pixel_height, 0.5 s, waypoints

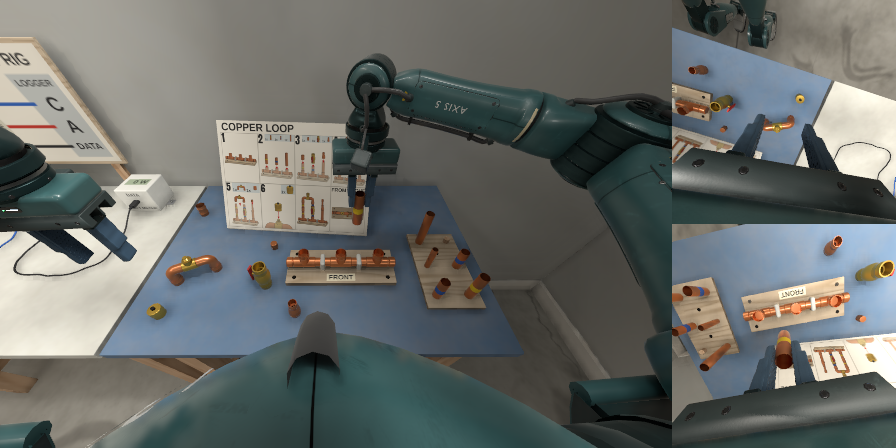R 48 297 355, -1 100 -3, -100 -2 -5, 21. L -339 263 196, 0 100 1, -100 0 -7, 52. Base. Head -4 46. Camera 501, 0 72 69, 100 0 0

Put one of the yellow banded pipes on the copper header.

R305213184500500501479 L102252238 B500500500 E500500
